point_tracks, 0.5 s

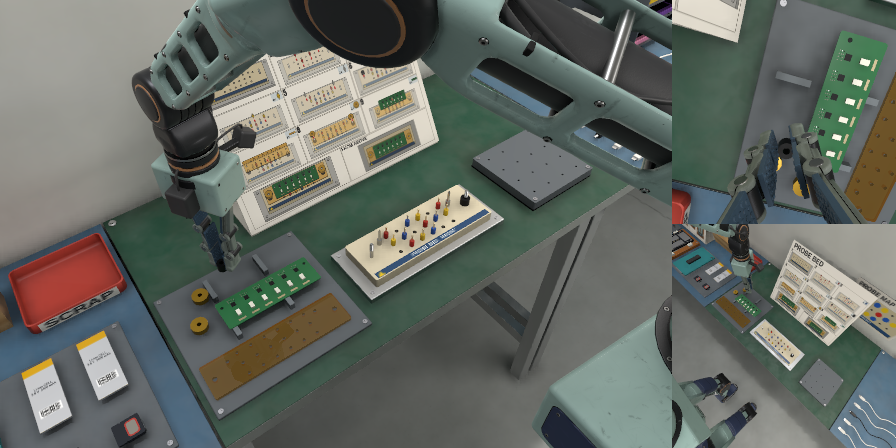R -166 44 811, 5 68 73, 91 28 -32, 14. Base. Camera 690, -5 -69 -72
0: (204.5, 194.3, 0.723)
1: (212.6, 249.8, 0.816)
2: (232.2, 256.6, 0.806)
base: (0.000, 0.000, 0.000)

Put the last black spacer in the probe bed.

0: (293.4, 171.1, 0.721)
1: (295.7, 232.3, 0.809)
2: (309.1, 233.2, 0.807)
